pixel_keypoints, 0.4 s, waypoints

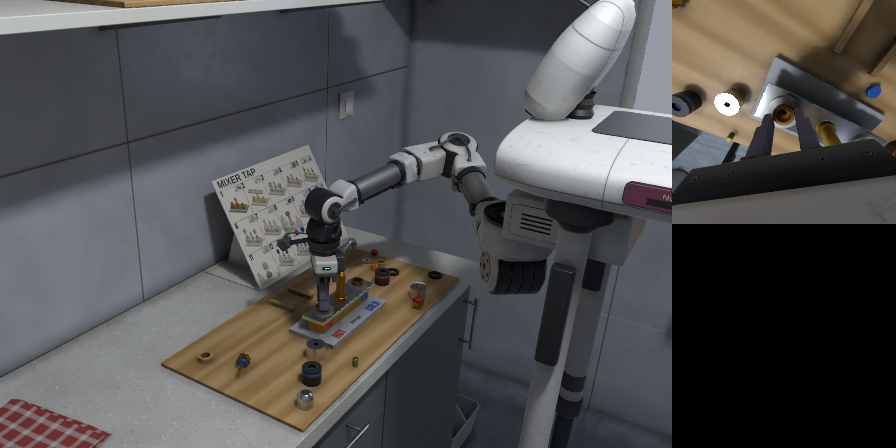R -29 168 1430, -2 92 39, -12 -39 91, 29. Base. Camera 801, 3 -92 -39

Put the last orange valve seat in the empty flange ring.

R488519495488603493486584497
